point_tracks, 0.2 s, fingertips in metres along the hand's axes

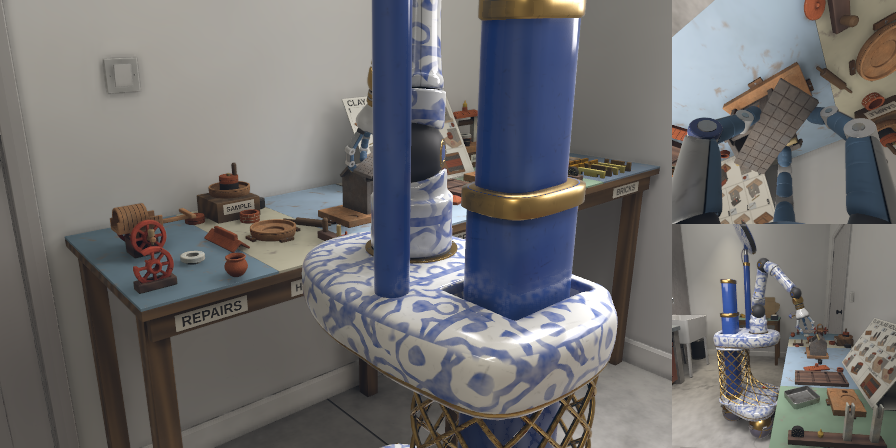R 72 -143 1457, -16 84 52, -90 -34 26, 58, tips 0 -37 147, 31 19 147, -31 19 146. Base. Camera 442, -3 -96 -29
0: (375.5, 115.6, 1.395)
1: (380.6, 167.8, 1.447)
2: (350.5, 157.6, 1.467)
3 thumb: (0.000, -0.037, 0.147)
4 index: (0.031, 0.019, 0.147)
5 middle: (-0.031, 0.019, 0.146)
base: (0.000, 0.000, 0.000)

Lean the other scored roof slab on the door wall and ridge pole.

0: (381.4, 116.5, 1.401)
1: (379.4, 166.7, 1.460)
2: (357.2, 155.2, 1.480)
3 thumb: (0.000, -0.021, 0.143)
4 index: (0.021, 0.006, 0.143)
5 middle: (-0.022, 0.009, 0.143)
